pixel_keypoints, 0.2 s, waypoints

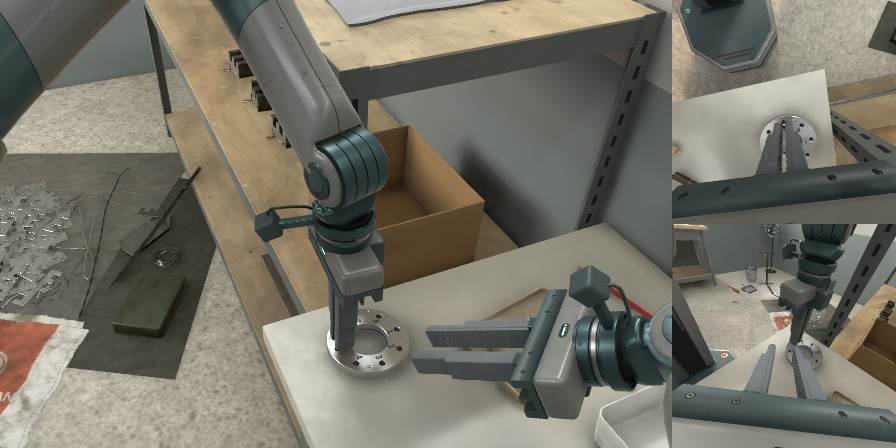R 105 135 686, -76 12 64, 49 -55 68, 30. L 8 142 814, -1 77 63, -33 -60 73, 7. Camera 1518, 0 -77 -63

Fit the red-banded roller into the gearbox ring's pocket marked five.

R701686500 L507565503504658500508675505
